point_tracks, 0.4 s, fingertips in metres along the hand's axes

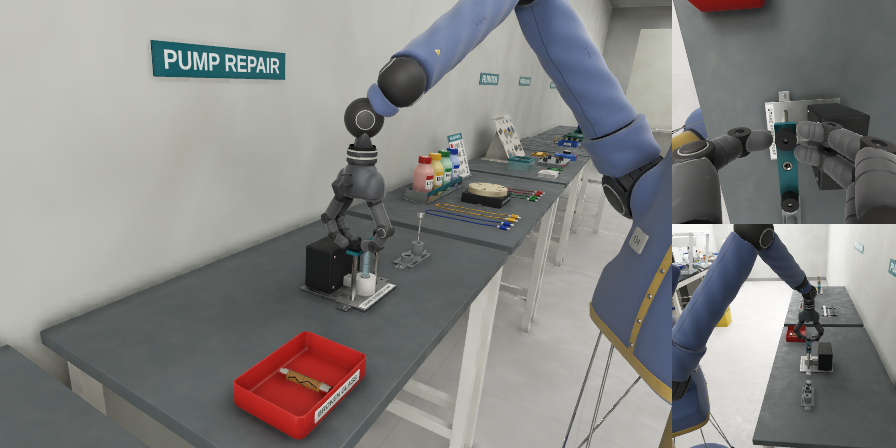R 44 49 947, -4 95 31, -76 -23 61, 26, tips 0 -25 158, 15 24 160, -15 24 160. Camera 1289, 4 -95 -31
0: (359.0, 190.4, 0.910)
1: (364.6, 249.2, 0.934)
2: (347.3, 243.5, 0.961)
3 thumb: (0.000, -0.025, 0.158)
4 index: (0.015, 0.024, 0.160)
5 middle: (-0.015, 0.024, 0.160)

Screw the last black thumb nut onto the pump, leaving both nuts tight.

0: (359.1, 191.2, 0.911)
1: (363.0, 249.1, 0.938)
2: (348.8, 245.1, 0.958)
3 thumb: (0.000, -0.023, 0.158)
4 index: (0.015, 0.018, 0.160)
5 middle: (-0.015, 0.015, 0.160)
